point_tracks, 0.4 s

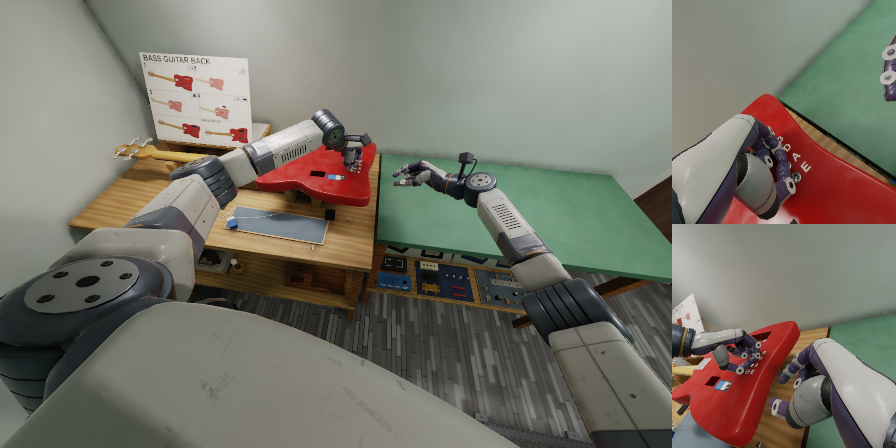R 192 -141 698, -91 19 37, 8 -80 60, 10, tips 15 29 125, 16 65 125, 6 44 74, -10 40 66, -21 39 59. L 64 -194 780, 12 64 76, -48 70 -52, 0, tips 18 -38 103, 20 -50 105, 7 -44 68, -9 -40 60, -21 -39 54. Base. Head 26 53. Camera 1441, 0 -60 -80
0: (438.4, 166.9, 0.654)
1: (397.2, 181.0, 0.688)
2: (396.3, 174.5, 0.707)
3: (0.015, 0.029, 0.125)
4: (0.016, 0.065, 0.125)
5: (0.006, 0.044, 0.074)
6: (-0.010, 0.040, 0.066)
7: (-0.021, 0.039, 0.059)
10: (351.1, 135.1, 0.689)
11: (352.1, 169.1, 0.775)
12: (354.6, 165.8, 0.785)
13: (0.018, -0.038, 0.103)
14: (0.020, -0.050, 0.105)
15: (0.007, -0.044, 0.068)
16: (-0.009, -0.040, 0.060)
17: (-0.021, -0.039, 0.054)
base: (0.000, 0.000, 0.000)
head: (0.453, 0.925)

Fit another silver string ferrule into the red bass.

0: (438.1, 166.7, 0.656)
1: (397.1, 180.8, 0.691)
2: (396.2, 174.3, 0.709)
4: (0.015, 0.064, 0.126)
10: (349.8, 133.4, 0.664)
11: (349.5, 168.6, 0.751)
12: (352.5, 165.2, 0.761)
13: (0.018, -0.037, 0.105)
14: (0.019, -0.055, 0.107)
15: (0.006, -0.044, 0.067)
16: (-0.010, -0.040, 0.061)
17: (-0.021, -0.039, 0.055)
head: (0.451, 0.925)
